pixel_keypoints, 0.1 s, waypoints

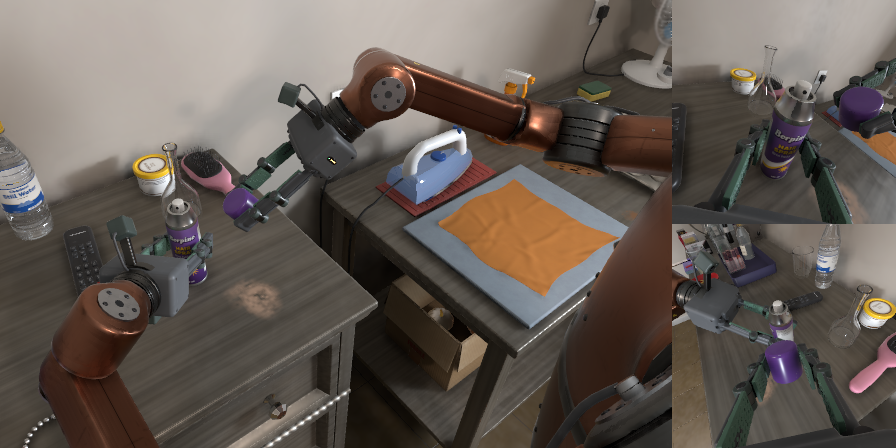R -135 -28 821, -75 60 28, -32 -70 64, 45. L -228 29 843, 8 -31 95, 99 9 -6, 45. Camera 657, 3 -75 -66

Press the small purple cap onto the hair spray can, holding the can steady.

R474373488403452455396413456 L320574499370529499332524498
